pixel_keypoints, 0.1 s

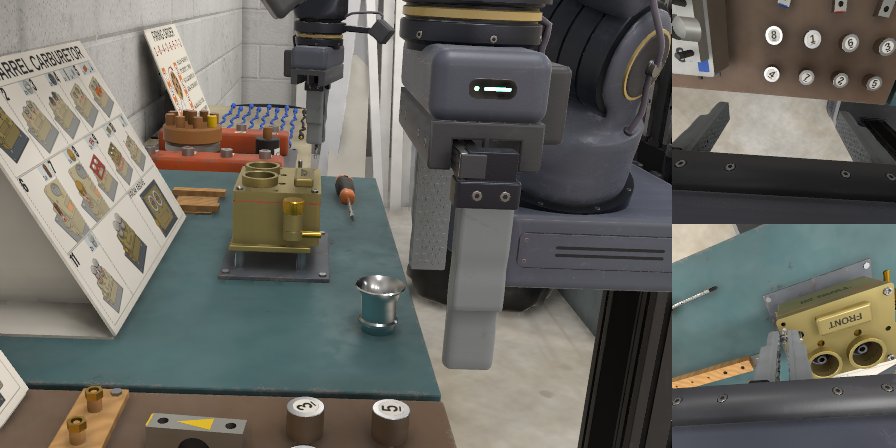R -28 -125 1036, -4 95 30, -22 28 -93, 8. L 55 32 377, -4 95 30, -3 -30 95, 110. Base. Camera 1128, 5 -95 -30

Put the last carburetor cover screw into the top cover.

R482235501479364497480368504 L630231500589531500633679500 B500500500
